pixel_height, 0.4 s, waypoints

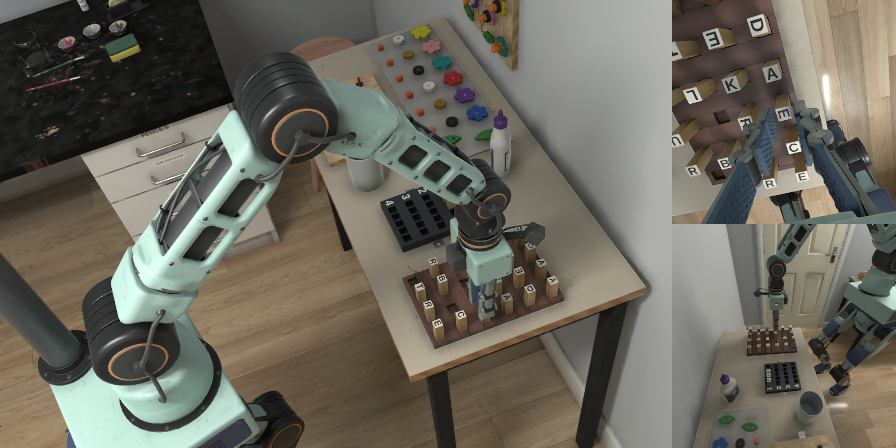R 62 1059 675, -1 100 0, 30 0 -95, 22. Base. Camera 1126, -13 76 63, 99 17 0

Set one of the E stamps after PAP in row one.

R481305054500500500500 B500500500
